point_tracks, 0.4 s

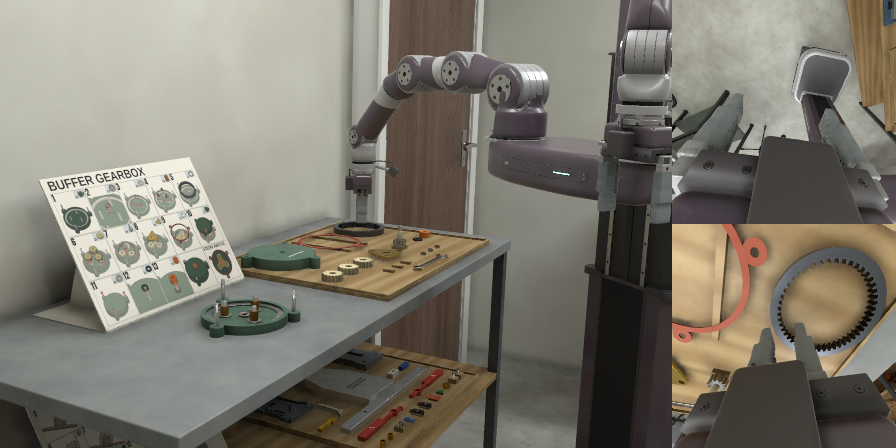R 70 -18 2181, -1 98 20, 0 -20 98, 26. L 437 -23 1166, -2 98 20, -42 -19 89, 94. Base. Camera 483, 1 -98 -20
0: (361.4, 173.2, 2.157)
1: (360.8, 218.1, 2.158)
2: (360.4, 214.9, 2.204)
10: (639.0, 125.7, 1.142)
11: (603.7, 201.4, 1.217)
12: (662.1, 214.4, 1.115)
base: (0.000, 0.000, 0.000)

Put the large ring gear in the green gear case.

0: (360.4, 173.1, 2.153)
1: (360.0, 218.1, 2.154)
2: (359.6, 214.8, 2.200)
10: (637.5, 127.2, 1.138)
11: (602.3, 202.9, 1.213)
12: (660.7, 216.4, 1.112)
base: (0.001, 0.001, 0.000)
